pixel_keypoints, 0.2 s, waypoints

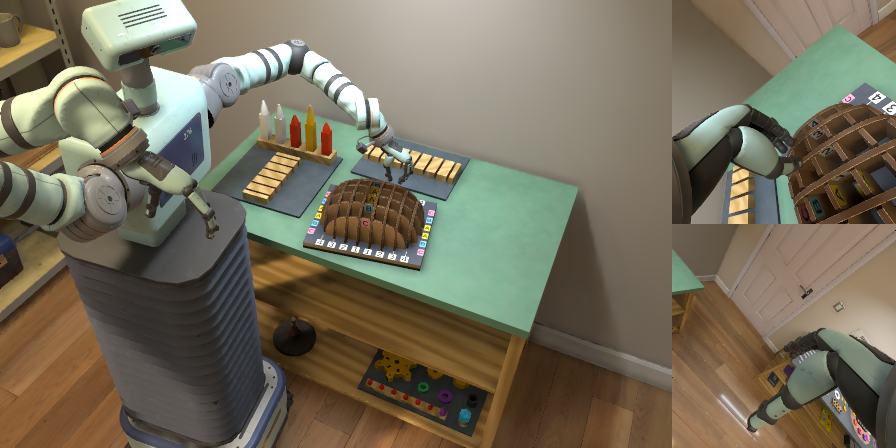R -220 -6 889, 0 75 66, 94 23 -25, 81, tips 13 -10 103, 18 89 104, 3 90 105. L 159 -121 1671, -7 75 66, -99 -15 6, 15, tips 13 -26 105, 18 -53 106, 4 -54 106. Base. Camera 1190, 0 -74 -67

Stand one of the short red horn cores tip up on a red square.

R327391497313483498375507498 L563375498550429499566432498t500501500i500500500m500500500 B472430624
